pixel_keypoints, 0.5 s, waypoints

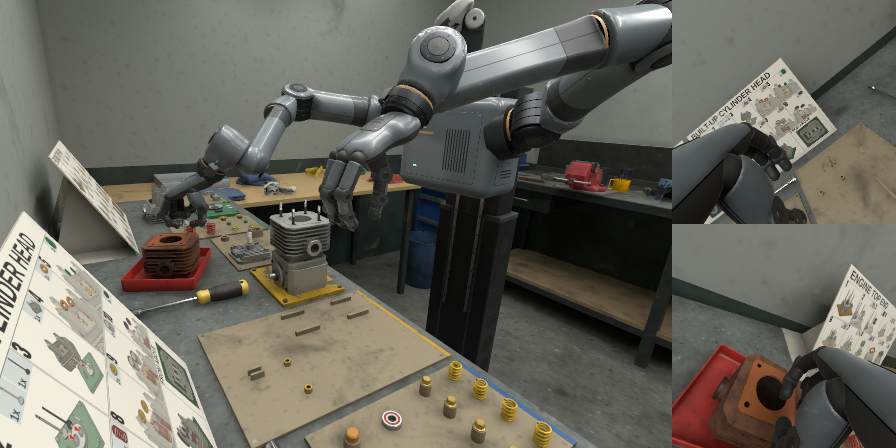R -351 9 864, -4 95 30, -100 -6 7, 9, tips 17 29 107, 26 64 109, 6 44 75, -13 40 67. L 28 -16 502, -3 95 29, 84 -14 53, 44, tips 17 -16 123, 26 -77 125, 6 -76 124, -15 -77 121. Base. Camera 379, 4 -95 -29

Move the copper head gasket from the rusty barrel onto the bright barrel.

R347451509355525509346525508t500500500i500500500m500500499r500500499 L524344500539477502498486497t500500500i500500500m500500500r500500500 B500500500
